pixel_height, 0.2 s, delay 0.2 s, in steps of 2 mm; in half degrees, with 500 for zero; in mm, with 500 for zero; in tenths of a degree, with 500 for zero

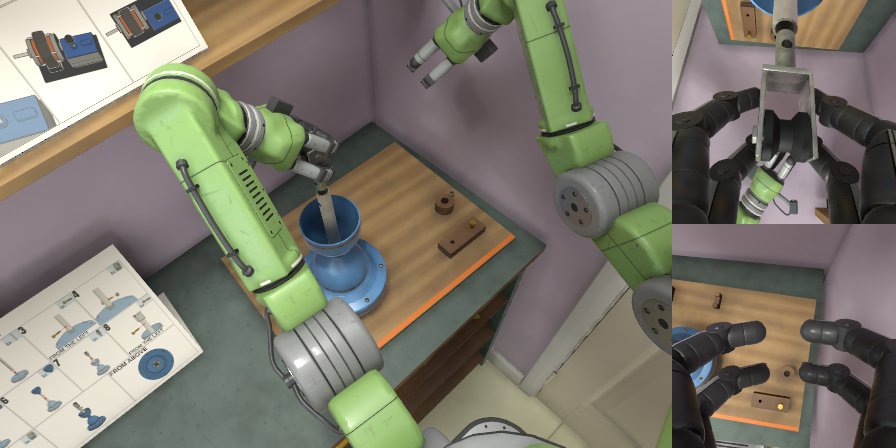R 99 544 704, -43 82 39, 68 0 73, 23, tips 18 -19 131, 18 19 131, -18 19 130, -18 -19 130. L -86 505 485, 47 76 44, -68 0 74, 30, tips 19 22 146, 18 -23 146, -18 -4 146, -18 5 145. Base. Camera 1786, -10 82 57, 99 12 0

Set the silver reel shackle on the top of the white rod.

R428065621500500500499t500500500i500500500m500500500r500500500 L322151639497506502485t500469485i501543476m501538471r500463471 B500500500
